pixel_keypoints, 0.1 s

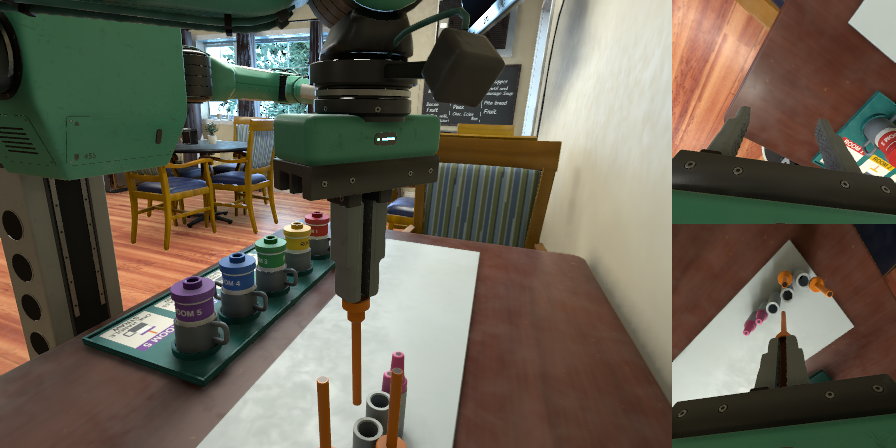R 16 43 287, -1 96 29, -81 16 -56, 7. L 17 -136 1045, -2 96 28, 0 28 -96, 72. Base. Camera 326, 2 -96 -28

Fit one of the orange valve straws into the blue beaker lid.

R506284559514518547492526558 L506358500505429500505421500 B500500500
